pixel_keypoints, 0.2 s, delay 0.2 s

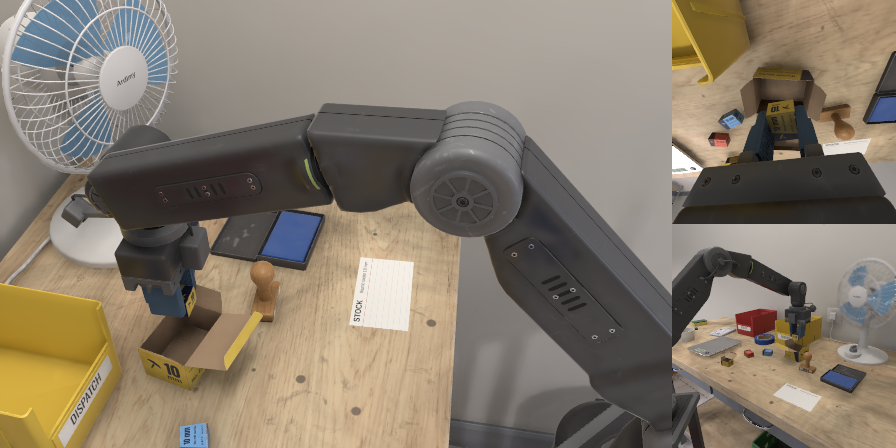R -185 78 754, 1 75 66, 15 -65 74, 28. Camera 664, -1 -75 -66

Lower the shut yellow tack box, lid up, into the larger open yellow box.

R317481500331623502343581497
